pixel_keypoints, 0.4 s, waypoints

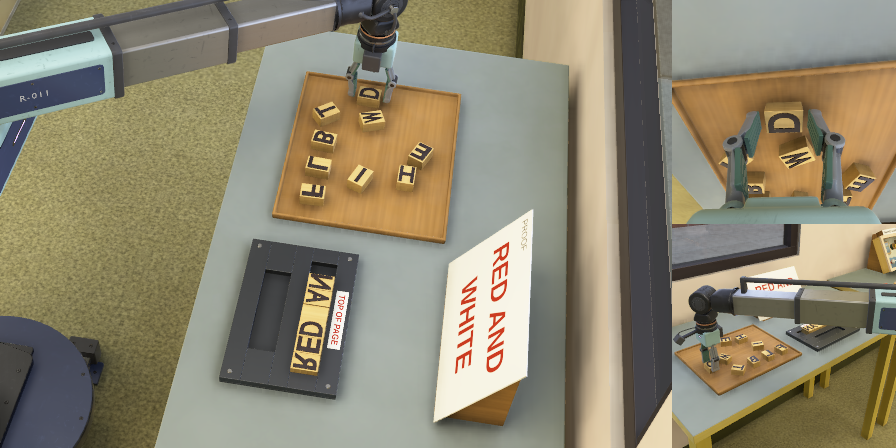R 64 -249 1998, -6 62 78, 98 19 -7, 54. Camera 1439, 6 -62 -78

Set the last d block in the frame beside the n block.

R539229500521298500545303501
